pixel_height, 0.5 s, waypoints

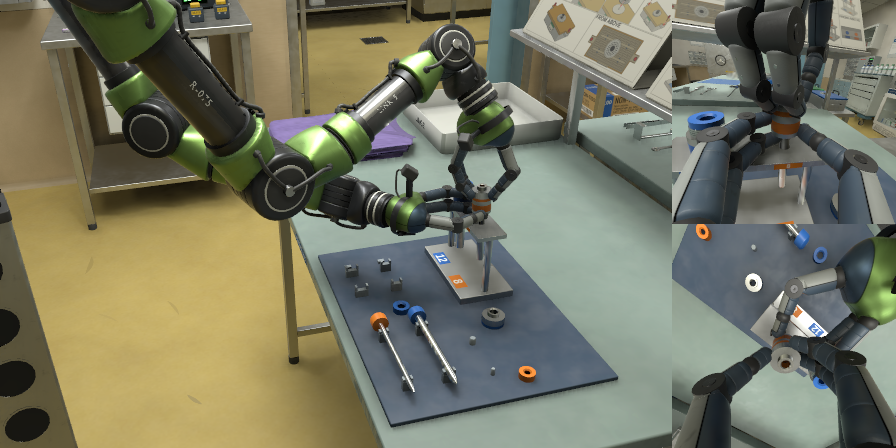R 229 532 1028, 2 100 -1, -87 2 49, 22, tips 0 -21 144, 12 14 145, -12 22 146. L 223 571 1033, 100 0 6, 6 0 -100, 19, tips 0 22 144, 12 -20 146, -12 -9 147. Base. Camera 735, -1 50 87, 100 2 0

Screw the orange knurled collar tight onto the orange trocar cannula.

R481189203500484500485t500519493i500493497m500482493 L476208165500500500507t500504500i500496500m500496500 B500500500
